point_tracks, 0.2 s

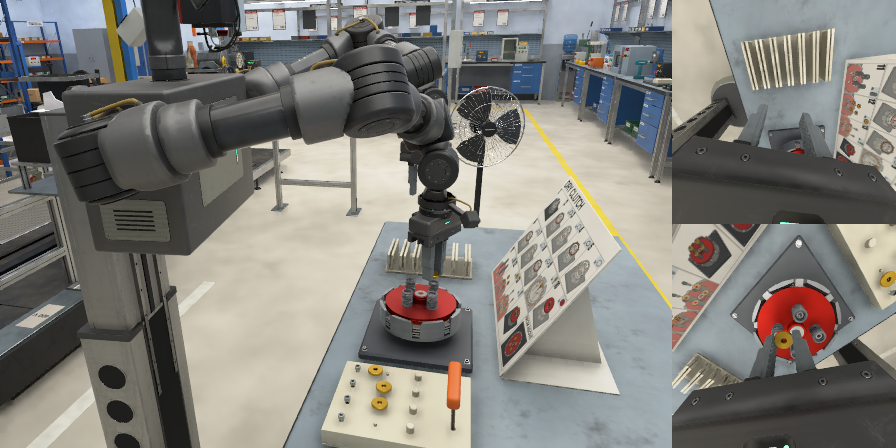R 189 92 955, 2 93 35, -70 27 -66, 23. L 211 -78 1179, 2 93 36, 83 18 -53, 46. Base. Camera 575, -2 -93 -36
0: (435.2, 212.0, 0.912)
1: (438.1, 266.5, 0.969)
2: (425.5, 273.8, 0.941)
10: (424.9, 140.9, 1.136)
11: (435.6, 192.5, 1.161)
12: (410.4, 188.5, 1.196)
base: (0.000, 0.000, 0.000)

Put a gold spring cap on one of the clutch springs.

0: (436.4, 211.0, 0.922)
1: (436.2, 266.8, 0.972)
2: (430.4, 270.1, 0.959)
10: (424.9, 140.9, 1.135)
11: (435.6, 192.5, 1.160)
12: (410.4, 188.5, 1.195)
